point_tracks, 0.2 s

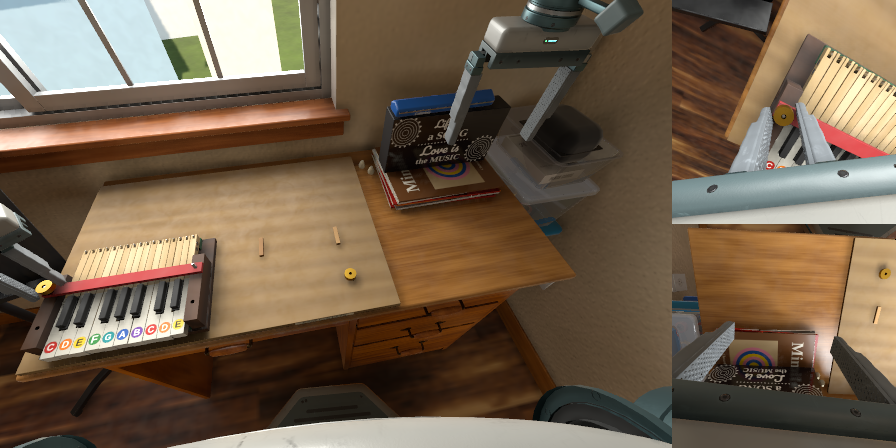R 269 -158 488, 0 61 79, -100 6 -5, 128. L -537 114 515, 0 61 79, 69 -58 44, 32. Base. Camera 573, 0 -61 -79
0: (526.8, 58.3, 0.393)
1: (530.3, 130.3, 0.492)
2: (448.0, 134.5, 0.484)
10: (-23.6, 250.5, 0.420)
11: (58.6, 275.8, 0.526)
12: (26.1, 294.8, 0.504)
base: (0.000, 0.000, 0.000)

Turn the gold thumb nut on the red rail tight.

0: (527.1, 58.3, 0.393)
1: (530.3, 130.4, 0.492)
2: (448.1, 134.4, 0.484)
10: (-24.1, 250.6, 0.420)
11: (52.3, 272.5, 0.531)
12: (31.7, 298.7, 0.499)
